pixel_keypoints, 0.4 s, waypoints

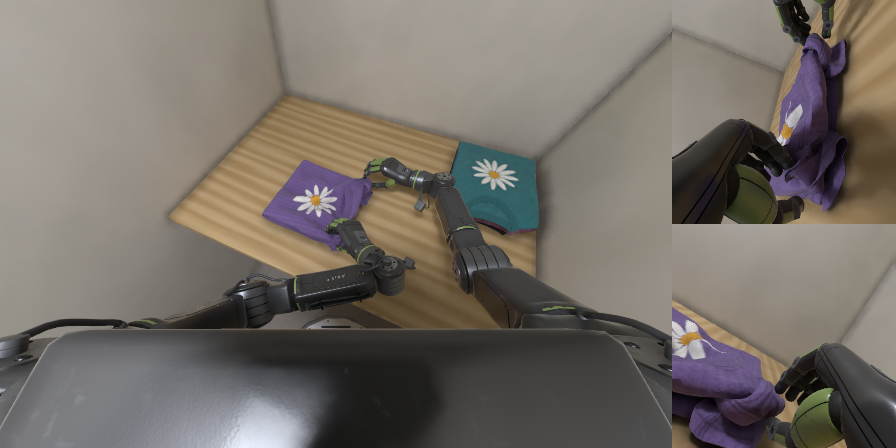R 117 -149 762, -63 12 77, -61 -68 -40, 26, tips 15 27 124, 21 67 125, 4 67 125, -13 67 122, -28 69 109. L 8 43 652, -54 20 82, 9 98 -18, 29, tips 15 -24 124, 22 -67 125, 4 -68 125, -13 -67 122, -28 -69 110. Base. Head 0 60. Camera 647, 0 -50 -87

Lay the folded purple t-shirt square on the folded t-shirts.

R564418497538444500529426495t500500500i500501500m500500500r500501500l500501500 L529510503503531504502511502t500498500i499500501m500501500r500499501l500499500 B500501500 E499500
